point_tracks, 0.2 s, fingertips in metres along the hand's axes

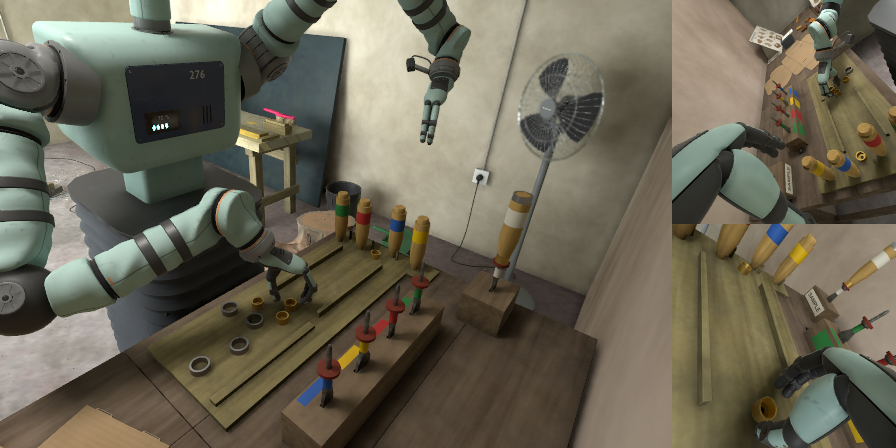R -85 134 706, -4 88 47, 100 3 3, 36, tips 12 15 104, 20 63 105, 5 63 105. L 199 -199 823, -5 88 48, 25 -45 85, 81, tips 13 10 103, 20 -89 104, 5 -89 105. Base. Camera 491, 5 -87 -48
0: (288.7, 239.6, 0.650)
1: (274.5, 294.8, 0.705)
2: (304.5, 295.6, 0.707)
3 thumb: (0.012, 0.015, 0.104)
4 index: (0.020, 0.063, 0.105)
5 middle: (0.005, 0.063, 0.105)
10: (436.6, 72.7, 0.766)
11: (427.8, 126.2, 0.866)
12: (425.7, 137.6, 0.780)
13 thumb: (0.013, 0.010, 0.103)
14 index: (0.020, -0.089, 0.104)
15 middle: (0.005, -0.089, 0.105)
base: (0.000, 0.000, 0.000)

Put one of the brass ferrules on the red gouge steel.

0: (288.7, 241.2, 0.651)
1: (275.1, 296.1, 0.706)
2: (304.0, 296.8, 0.708)
3 thumb: (0.013, 0.017, 0.104)
4 index: (0.020, 0.061, 0.105)
5 middle: (0.005, 0.061, 0.105)
10: (436.5, 72.6, 0.766)
11: (427.7, 126.1, 0.866)
12: (425.6, 137.5, 0.780)
